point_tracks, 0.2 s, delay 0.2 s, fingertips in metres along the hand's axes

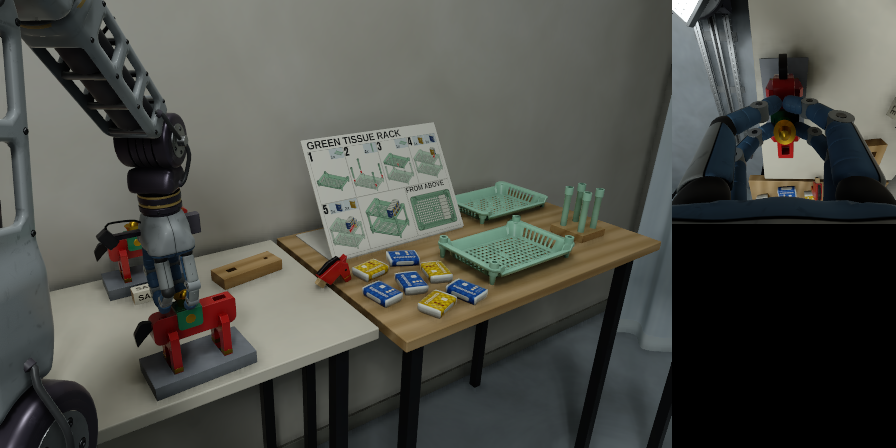R -251 117 806, 0 92 38, -57 -31 76, 0, tips 19 -9 144, 18 6 142, -18 18 146, -18 -17 146. Camera 554, 0 -93 -38
0: (163.0, 227.4, 0.760)
1: (175.1, 301.4, 0.798)
2: (170.9, 295.9, 0.814)
3 thumb: (0.019, -0.009, 0.144)
4 index: (0.018, 0.006, 0.142)
5 middle: (-0.018, 0.018, 0.146)
6 ring: (-0.018, -0.017, 0.146)

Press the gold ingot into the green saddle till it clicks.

0: (163.2, 229.0, 0.761)
1: (179.8, 308.6, 0.784)
2: (166.9, 292.0, 0.830)
3 thumb: (0.019, -0.029, 0.146)
4 index: (0.018, 0.028, 0.147)
5 middle: (-0.018, 0.029, 0.146)
6 ring: (-0.018, -0.028, 0.146)
